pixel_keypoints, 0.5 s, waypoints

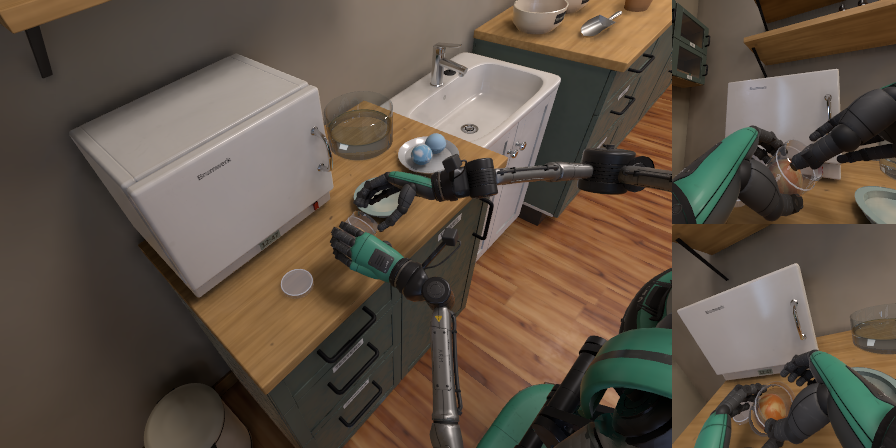R 74 -23 822, -69 70 19, -55 -67 49, 62, tips 15 8 125, 21 86 126, 4 86 126, -13 86 122, -28 88 109. L 43 24 839, -29 -23 93, 84 41 36, 58, tips 15 -9 125, 20 -81 125, 4 -83 125, -13 -81 121, -28 -77 109. Camera 727, -11 -69 -72

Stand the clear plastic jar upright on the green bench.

R596421494561503486537449510t500487500i500512500m500513500r500512500l500511496 L535552514534526506507515521t502455488i500525495m500515497r501508499l500500500
